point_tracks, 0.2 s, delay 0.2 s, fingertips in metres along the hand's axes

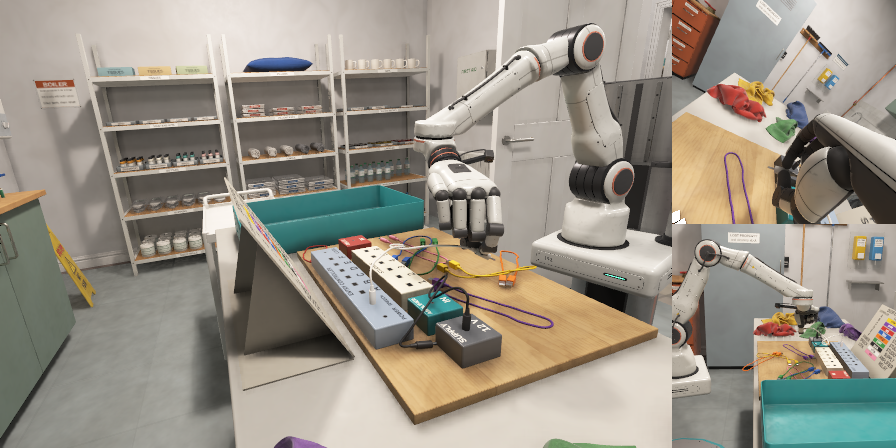R 261 59 663, 7 100 -1, 4 -2 -100, 0, tips 25 58 154, 26 84 156, 9 64 90, -14 61 80, -31 59 73. Base. Camera 388, -6 -96 -29
0: (472.7, 189.8, 0.665)
1: (475.3, 254.8, 0.673)
2: (480.0, 255.6, 0.653)
3 thumb: (0.025, 0.058, 0.154)
4 index: (0.026, 0.084, 0.156)
5 middle: (0.009, 0.064, 0.090)
6 ring: (-0.014, 0.061, 0.080)
7 little: (-0.031, 0.059, 0.073)
base: (0.000, 0.000, 0.000)

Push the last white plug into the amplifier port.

0: (473.9, 184.9, 0.659)
1: (455.9, 248.6, 0.653)
2: (462.6, 248.7, 0.633)
3 thumb: (0.027, 0.074, 0.146)
4 index: (0.028, 0.069, 0.148)
5 middle: (0.009, 0.063, 0.092)
6 ring: (-0.014, 0.060, 0.082)
7 little: (-0.030, 0.058, 0.075)
